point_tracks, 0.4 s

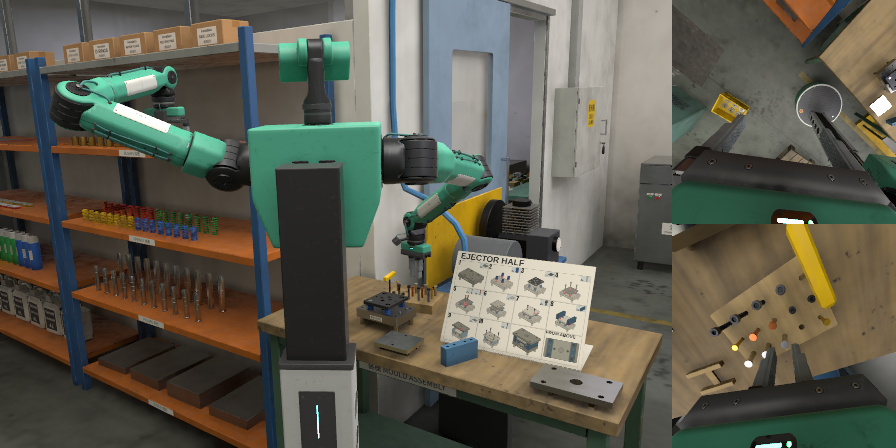R 302 190 2170, 4 98 21, -66 -14 74, 23. L -519 -238 1777, 4 98 21, 99 -2 -11, 110. Base. Camera 773, -4 -98 -22
0: (414.7, 242.4, 2.144)
1: (419.2, 274.3, 2.154)
2: (410.6, 272.0, 2.185)
10: (163.3, 106.8, 1.751)
11: (187.5, 145.6, 1.770)
12: (147.1, 146.9, 1.784)
base: (0.000, 0.000, 0.000)

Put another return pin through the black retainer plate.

0: (415.1, 245.4, 2.148)
1: (419.7, 277.2, 2.159)
2: (411.0, 274.9, 2.190)
10: (163.3, 106.7, 1.751)
11: (187.6, 145.6, 1.770)
12: (147.1, 146.9, 1.784)
